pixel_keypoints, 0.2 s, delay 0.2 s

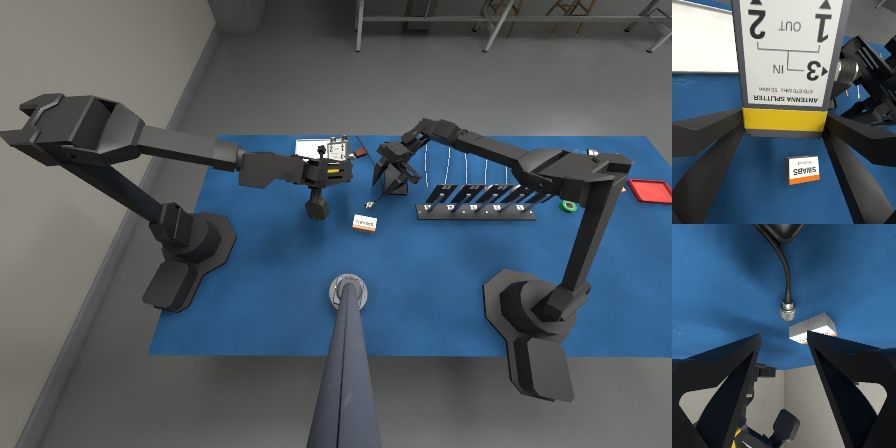R 134 -113 693, -53 69 50, 63 71 -31, 42. L 7 -142 623, 44 -17 88, 90 7 -44, 60. Camera 647, 0 -44 -90

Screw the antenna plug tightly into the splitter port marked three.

R565404521533442517546460519 L479420500514422503490423497
